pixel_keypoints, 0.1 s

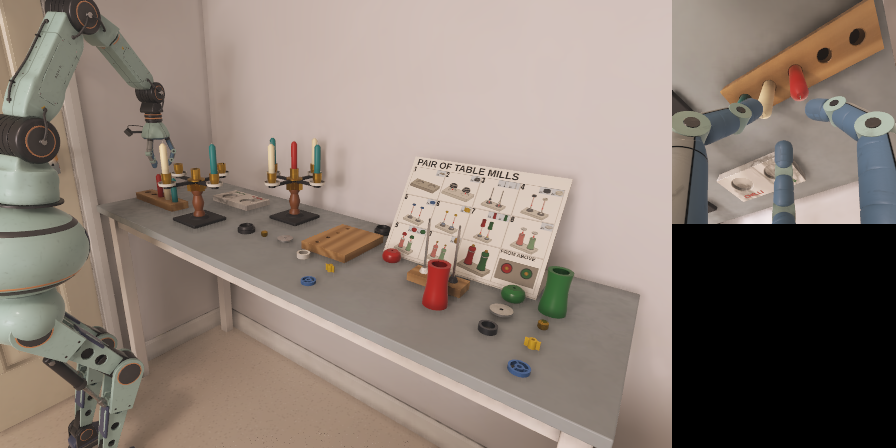R -666 -231 1532, -2 94 33, 15 -32 93, 43, tips 0 -29 147, 26 15 147, -25 14 147. Base. Camera 475, 3 -94 -33

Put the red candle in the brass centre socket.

R319365511317416508327410514t500499500i500501500m500501500 B500500500
